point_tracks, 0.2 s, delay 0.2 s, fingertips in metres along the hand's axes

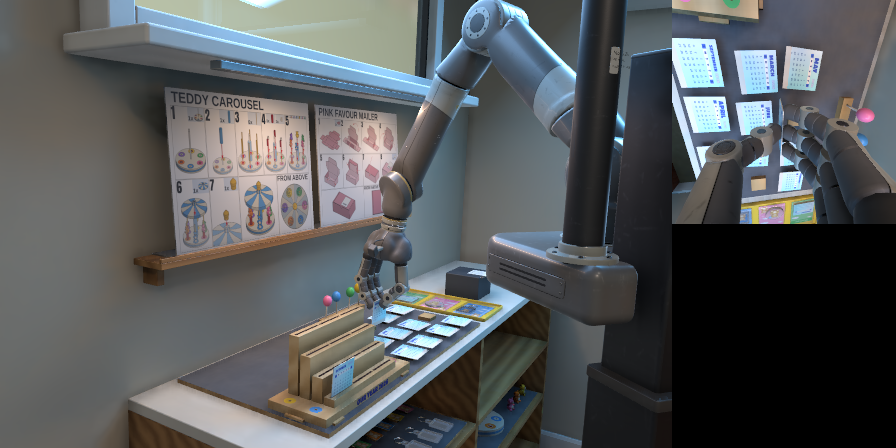R 106 181 1381, -16 96 23, -82 -26 51, 0, tips 0 -14 175, 30 6 178, 0 6 178, -30 6 178. Base. Camera 478, 3 -99 -14
0: (387.7, 250.4, 1.354)
1: (382.3, 298.6, 1.376)
2: (375.2, 295.9, 1.386)
3 thumb: (0.000, -0.014, 0.175)
4 index: (0.030, 0.006, 0.178)
5 middle: (0.000, 0.006, 0.178)
6 ring: (-0.030, 0.006, 0.178)
base: (0.000, 0.000, 0.000)

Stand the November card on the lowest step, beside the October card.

0: (398.8, 254.6, 1.259)
1: (393.9, 305.9, 1.285)
2: (386.2, 303.0, 1.295)
3 thumb: (0.000, -0.007, 0.173)
4 index: (0.030, 0.003, 0.176)
5 middle: (0.000, 0.002, 0.176)
6 ring: (-0.030, 0.003, 0.177)
